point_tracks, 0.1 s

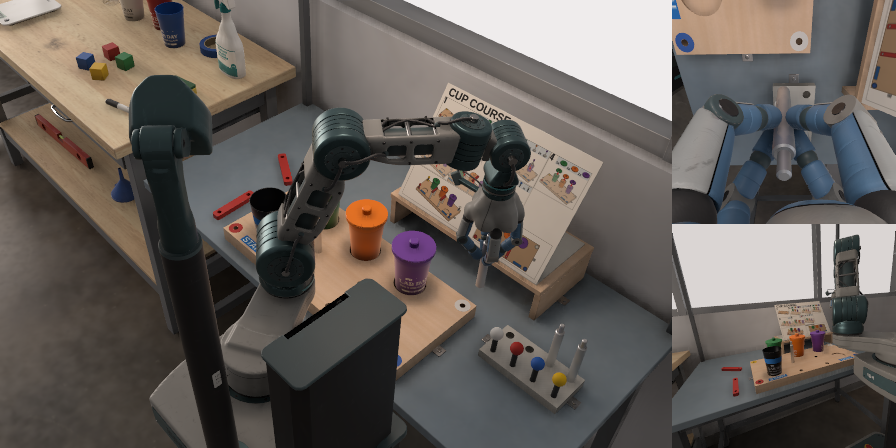R 298 57 1408, 1 74 68, 100 3 -5, 12, tips 0 -16 156, 16 0 157, 0 15 157, -15 0 157. Base. Camera 1226, 0 -74 -68
0: (494.1, 206.2, 1.327)
1: (477.4, 251.4, 1.409)
2: (493.8, 251.9, 1.408)
3: (0.000, -0.016, 0.156)
4: (0.016, 0.000, 0.157)
5: (0.000, 0.015, 0.157)
6: (-0.015, 0.000, 0.157)
base: (0.000, 0.000, 0.000)

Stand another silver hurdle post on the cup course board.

0: (465.1, 197.6, 1.340)
1: (452.7, 243.1, 1.421)
2: (462.8, 243.5, 1.420)
3: (0.000, -0.005, 0.151)
4: (-0.003, 0.000, 0.147)
5: (0.000, -0.004, 0.146)
6: (0.003, 0.000, 0.147)
